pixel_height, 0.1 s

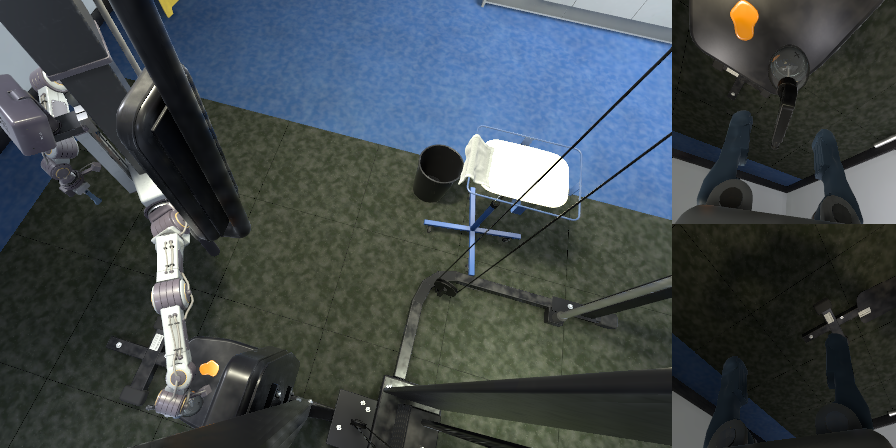R -830 1209 633, 0 100 0, 83 0 -56, 72. L -433 1268 -27, -23 97 -2, 7 0 -100, 56. Base. Camera 1526, 3 92 40, 100 -3 0

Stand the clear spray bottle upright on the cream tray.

R088193316 L175401230500497500494 B500500500
